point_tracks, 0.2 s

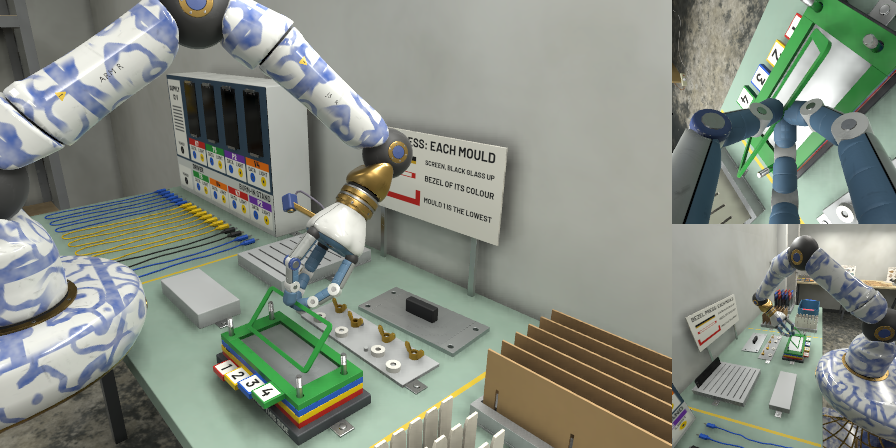R -56 106 725, -53 84 -14, 58 48 66, 0, tips 0 -9 146, 5 5 146, -6 5 145. Base. Camera 473, -2 -94 -35
0: (339.9, 226.8, 0.742)
1: (290.8, 295.3, 0.718)
2: (299.7, 300.6, 0.732)
3: (0.000, -0.009, 0.146)
4: (0.005, 0.005, 0.146)
5: (-0.006, 0.005, 0.145)
base: (0.000, 0.000, 0.000)

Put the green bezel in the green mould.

0: (337.0, 229.5, 0.743)
1: (287.0, 297.5, 0.715)
2: (299.0, 304.8, 0.733)
3: (0.000, 0.008, 0.136)
4: (-0.011, -0.007, 0.135)
5: (0.012, -0.007, 0.132)
